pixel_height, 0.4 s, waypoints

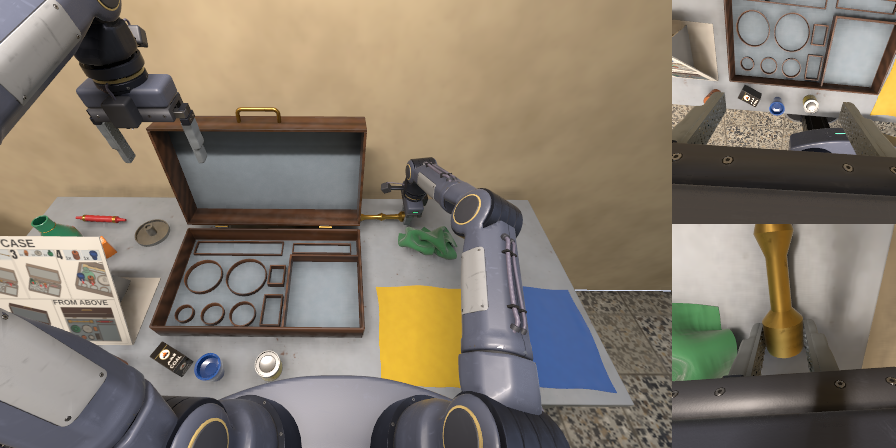R 233 779 647, 0 99 11, -2 -11 99, 35. L -282 319 398, 0 100 0, 100 0 0, 110. Base. Head 0 52. Camera 800, 0 79 62, 100 0 0

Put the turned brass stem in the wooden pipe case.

R408215022500500500494 L163153481500500500500 B500500500
